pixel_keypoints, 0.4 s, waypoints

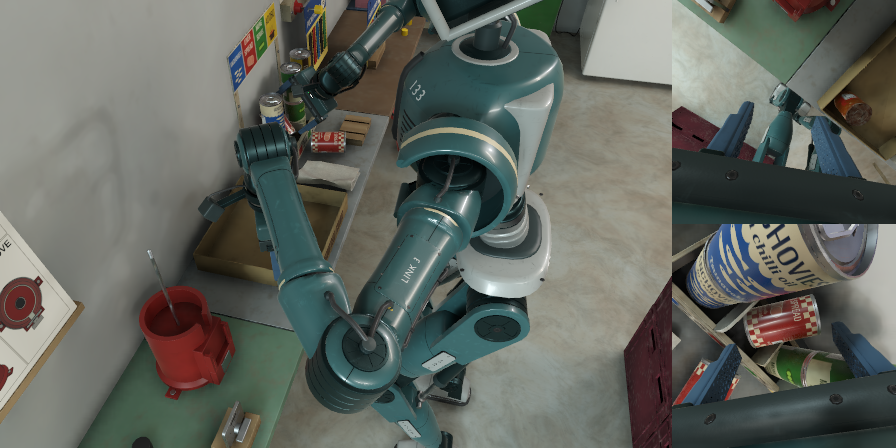R -109 -278 1373, -61 29 74, -56 -82 -14, 95. L -90 49 866, 2 70 71, -17 -70 70, 61. Base. Camera 1692, -3 -70 -71

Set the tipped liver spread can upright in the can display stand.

R475309524 L434461500 B500500500
